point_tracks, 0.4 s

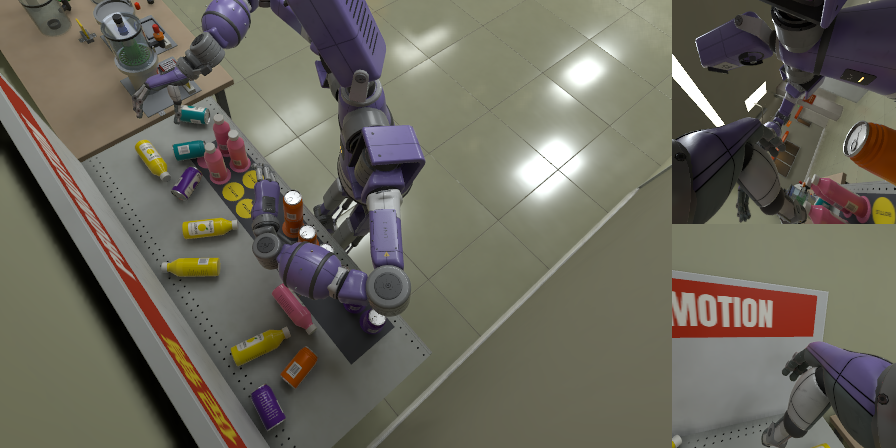R -484 -294 1105, -27 86 43, -91 -8 -40, 77, tips 15 1 125, 21 93 125, 4 93 126, -12 93 122. L -205 -101 1082, -47 -36 81, -28 93 24, 78, tips 15 0 124, 21 -94 126, 4 -93 125, -12 -94 121. Base. Camera 1214, 7 -42 -90
0: (161.3, 70.2, 1.053)
1: (176.6, 118.6, 1.124)
2: (137.8, 111.8, 1.085)
3: (0.015, 0.001, 0.125)
4: (0.021, 0.093, 0.125)
5: (0.004, 0.093, 0.126)
6: (-0.012, 0.093, 0.122)
10: (274.2, 199.2, 0.985)
11: (254.1, 202.7, 1.094)
12: (262.8, 167.6, 1.070)
13: (0.015, 0.000, 0.124)
14: (0.021, -0.094, 0.126)
15: (0.004, -0.093, 0.125)
16: (-0.012, -0.094, 0.121)
base: (0.000, 0.000, 0.000)

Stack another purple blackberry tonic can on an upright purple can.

0: (161.2, 70.1, 1.053)
1: (176.5, 118.6, 1.124)
2: (137.6, 111.7, 1.085)
10: (255.2, 188.3, 1.000)
11: (238.4, 194.2, 1.111)
12: (236.0, 158.9, 1.074)
16: (-0.012, -0.095, 0.121)
